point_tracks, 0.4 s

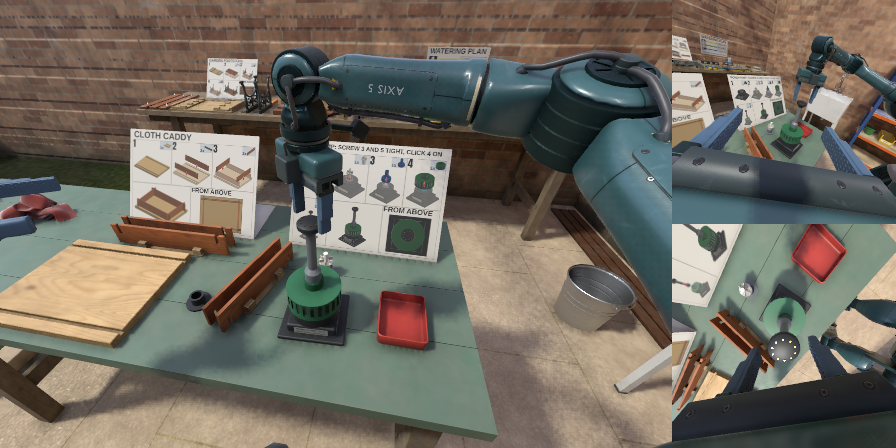R -42 -15 475, 0 81 59, 61 47 -64, 66. L -399 -27 375, 89 -21 41, 46 51 -73, 110. Base. Camera 1340, 0 -81 -59
0: (306.0, 144.5, 0.404)
1: (296.6, 203.1, 0.502)
2: (325.1, 226.2, 0.447)
10: (-104.3, 221.2, 0.326)
11: (16.0, 227.7, 0.328)
12: (47.6, 182.5, 0.423)
base: (0.000, 0.000, 0.000)

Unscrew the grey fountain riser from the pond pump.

0: (307.0, 164.3, 0.422)
1: (302.9, 215.6, 0.524)
2: (319.9, 243.1, 0.461)
10: (-104.4, 221.2, 0.326)
11: (15.9, 227.7, 0.328)
12: (47.6, 182.5, 0.423)
